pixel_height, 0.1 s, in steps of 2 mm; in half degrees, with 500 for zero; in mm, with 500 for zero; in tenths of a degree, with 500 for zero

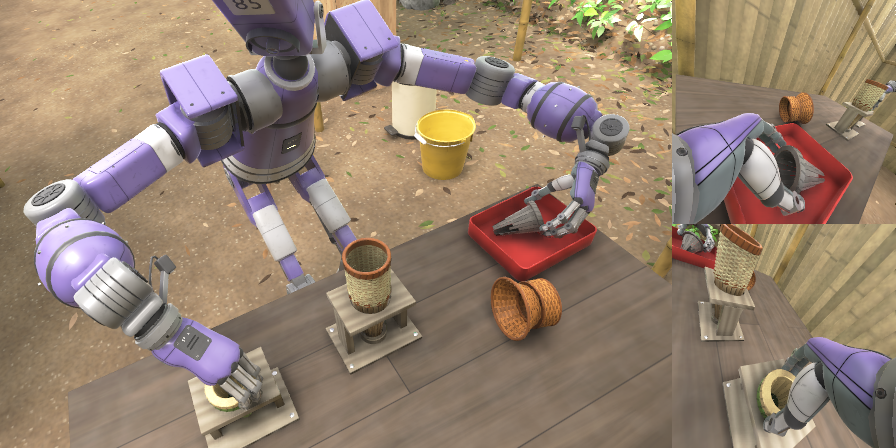R -226 636 320, 0 100 0, 93 0 -38, 68, tips 16 6 125, 21 88 126, 4 89 125, -13 85 122. L 360 706 691, -81 59 -6, -8 0 100, 73, tips 15 -3 124, 21 -90 125, 4 -92 125, -13 -86 122. Base. Camera 1537, -7 71 70, 99 10 0

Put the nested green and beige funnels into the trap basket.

R230378450500500500485t502536494i499479498m501485498r500497500 L538213416500500500515t500509500i500491500m500491500r500487500 B500500500
